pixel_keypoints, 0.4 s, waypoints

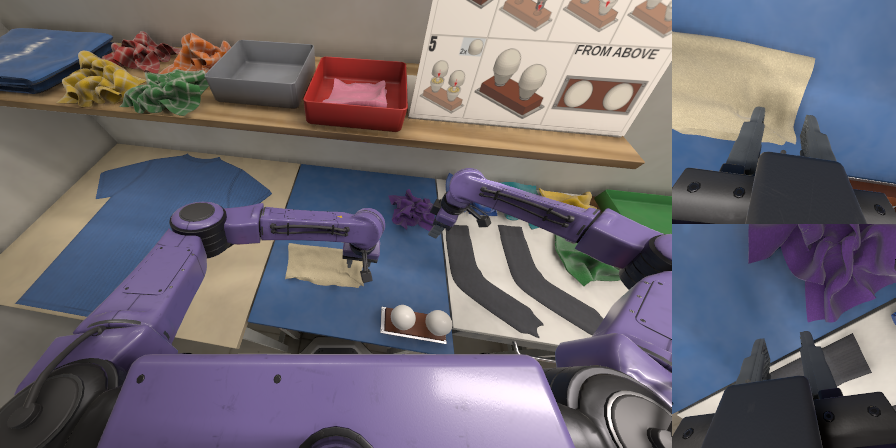R 328 17 735, 0 54 84, 51 -72 46, 34. L 67 121 687, 0 54 84, 99 12 -7, 39. Base. Head 0 57. Camera 695, 0 -54 -84

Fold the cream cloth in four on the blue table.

R614473500 L525540558529565550511561548 B500500500 E501500
